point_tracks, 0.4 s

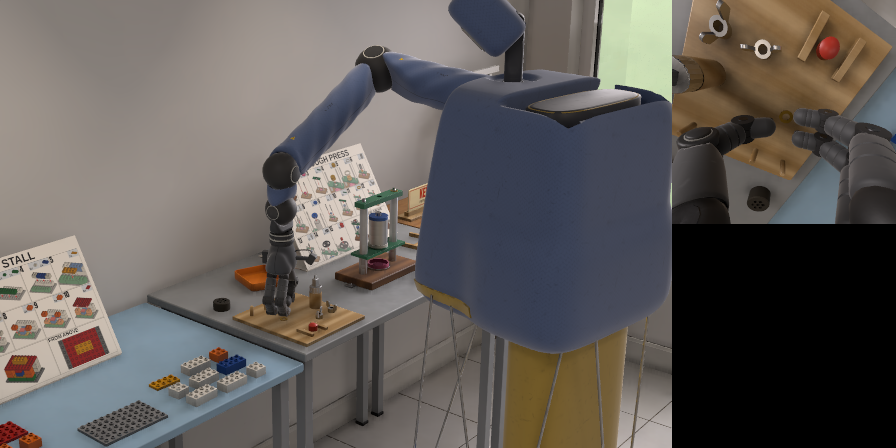R -130 213 2635, 1 95 32, -27 31 -91, 20, tips 0 -22 159, 15 20 160, -15 21 160. Base. Camera 1815, 0 -95 -32
0: (281.4, 263.8, 2.597)
1: (285.0, 306.2, 2.653)
2: (280.0, 312.2, 2.617)
3: (0.000, -0.022, 0.159)
4: (0.015, 0.020, 0.160)
5: (-0.015, 0.021, 0.160)
base: (0.000, 0.000, 0.000)

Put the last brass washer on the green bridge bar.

0: (281.4, 271.9, 2.602)
1: (285.0, 314.0, 2.659)
2: (279.9, 320.2, 2.622)
4: (0.015, 0.021, 0.160)
